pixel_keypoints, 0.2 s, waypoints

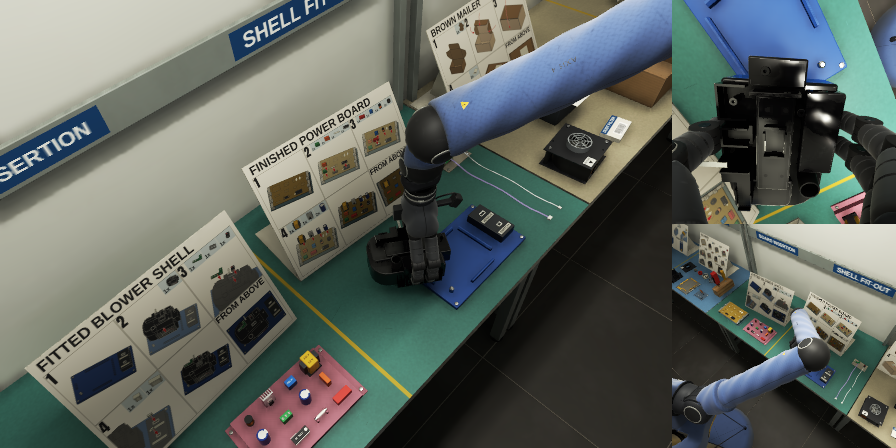R 170 58 1090, 8 63 77, 15 76 -63, 111, tips 0 -69 177, 15 64 178, -15 64 178. Base. Camera 1804, -7 -63 -78

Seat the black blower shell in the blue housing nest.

R602473513584499506613555519t500528500i500478500m500478500
